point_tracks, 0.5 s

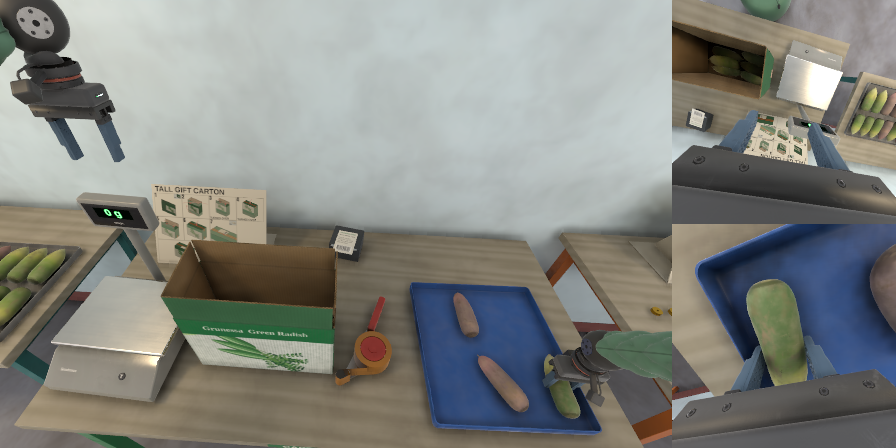R 622 446 845, -2 74 68, -99 -10 7, 52. L -451 -133 570, -3 78 62, -100 -5 2, 70. Base. Camera 915, 2 -74 -68
0: (582.7, 364.8, 0.763)
1: (571.6, 384.6, 0.842)
2: (544.6, 381.1, 0.847)
10: (61.2, 84.2, 0.495)
11: (71.8, 151.1, 0.571)
12: (118.8, 153.4, 0.569)
base: (0.000, 0.000, 0.000)

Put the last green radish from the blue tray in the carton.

0: (588.2, 360.7, 0.748)
1: (575.8, 381.1, 0.827)
2: (549.4, 377.8, 0.832)
10: (61.8, 84.3, 0.496)
11: (72.4, 151.1, 0.572)
12: (119.3, 153.4, 0.569)
